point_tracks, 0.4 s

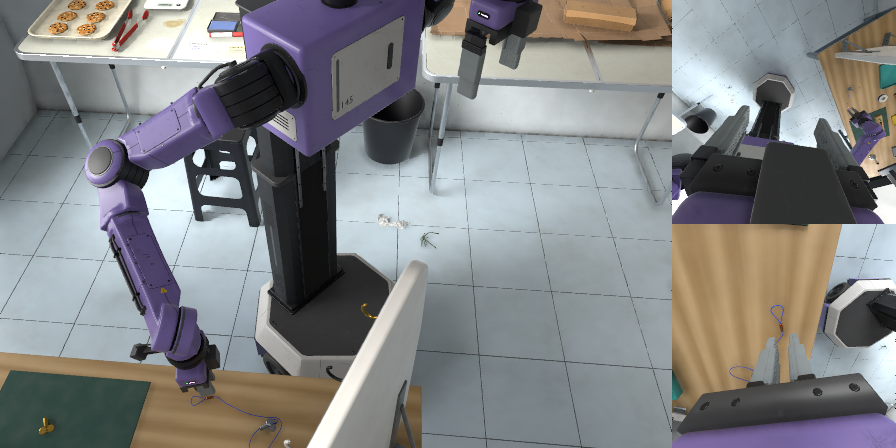R -250 308 1090, 8 65 76, -16 -74 65, 17. L 222 -219 819, 1 66 75, -71 53 -46, 94. Camera 1077, -1 -66 -75
0: (188.1, 353.3, 0.999)
1: (205.7, 391.7, 1.078)
2: (205.5, 373.7, 1.102)
10: (506.4, -8.6, 0.729)
11: (464.6, 88.2, 0.793)
12: (510.6, 56.0, 0.845)

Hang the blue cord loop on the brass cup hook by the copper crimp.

0: (191.8, 360.7, 1.016)
1: (209.6, 398.3, 1.095)
2: (208.9, 380.6, 1.119)
10: (506.5, -8.6, 0.729)
11: (464.7, 88.3, 0.793)
12: (510.7, 56.1, 0.845)
